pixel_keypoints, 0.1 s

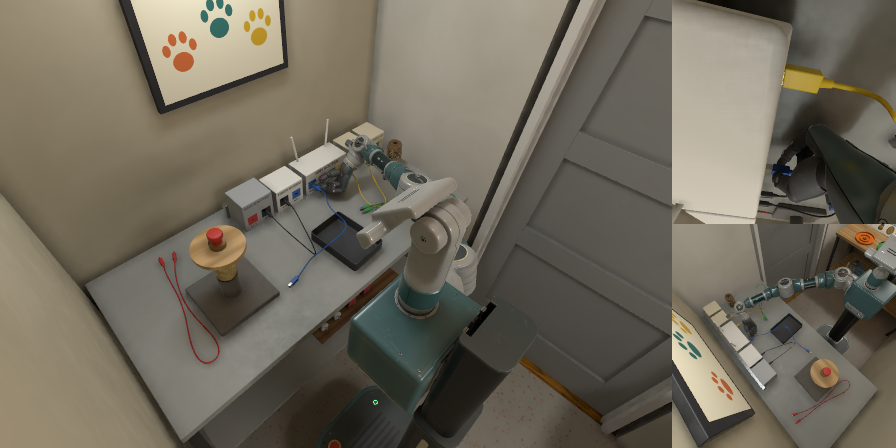R -66 -139 1390, -93 32 -16, 16 77 61, 0, tips 16 36 124, 18 58 125, 7 45 63, -10 43 56, -22 42 51. Base. Camera 961, 2 -69 -73

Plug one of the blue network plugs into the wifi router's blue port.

R510428501481440503481444499t502519492i502481491m500500500r500500500l501499501 B500500500
